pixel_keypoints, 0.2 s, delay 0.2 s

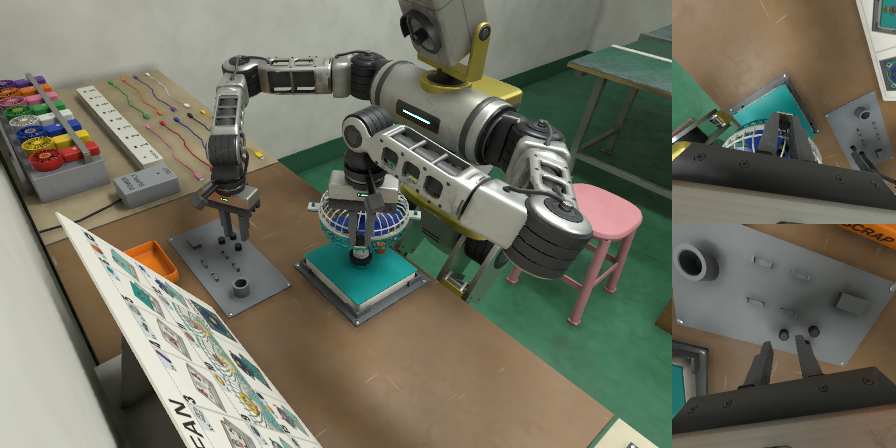R -222 19 1049, -2 79 62, -93 -24 28, 32. L 43 23 829, -2 79 62, -99 -9 8, 15. Base. Camera 718, 2 -79 -62

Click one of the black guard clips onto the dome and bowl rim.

R395456512409525512392517510 L531417468513505472541508470 B500500500
